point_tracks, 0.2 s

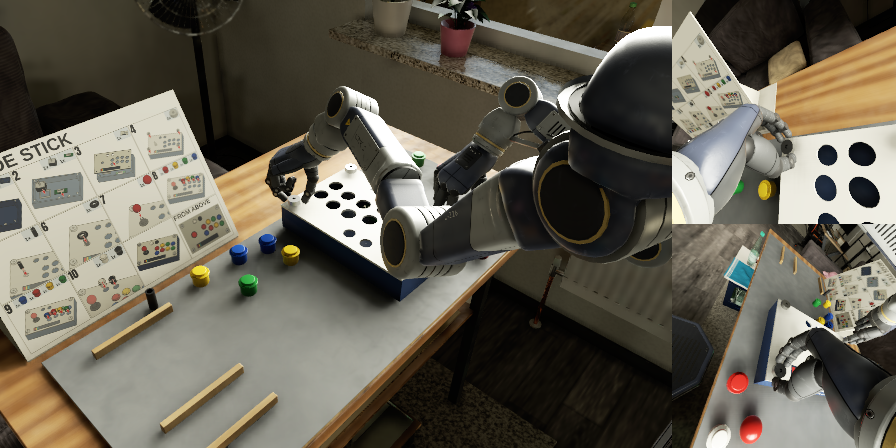R 224 -11 1041, -2 77 63, -86 31 -41, 23, tips 15 27 124, 24 64 125, 6 66 126, -10 40 66, -22 39 59. L -79 -56 1087, -1 78 63, 94 22 -25, 25, tips 15 -27 124, 24 -66 125, 7 -67 125, -10 -40 66, -22 -39 59. Base. Camera 715, 2 -78 -62
0: (466.7, 162.5, 0.965)
1: (464.8, 213.6, 1.049)
2: (446.9, 220.7, 1.032)
3: (0.015, 0.027, 0.124)
4: (0.024, 0.064, 0.125)
5: (0.006, 0.066, 0.126)
6: (-0.010, 0.040, 0.066)
7: (-0.022, 0.039, 0.059)
10: (291.8, 139.9, 1.011)
11: (304.9, 196.4, 1.081)
12: (283.4, 191.6, 1.093)
13: (0.015, -0.027, 0.124)
14: (0.024, -0.066, 0.125)
15: (0.007, -0.067, 0.125)
16: (-0.010, -0.040, 0.066)
17: (-0.022, -0.039, 0.059)
base: (0.000, 0.000, 0.000)

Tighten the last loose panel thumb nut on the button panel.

0: (466.4, 162.6, 0.966)
1: (460.4, 212.7, 1.053)
2: (451.3, 222.2, 1.030)
3: (0.015, 0.031, 0.124)
4: (0.024, 0.061, 0.125)
5: (0.006, 0.061, 0.125)
7: (-0.022, 0.039, 0.060)
10: (291.3, 140.7, 1.012)
11: (303.1, 194.8, 1.088)
12: (283.2, 195.2, 1.086)
13: (0.015, -0.030, 0.124)
14: (0.024, -0.061, 0.125)
15: (0.007, -0.062, 0.125)
17: (-0.022, -0.039, 0.060)
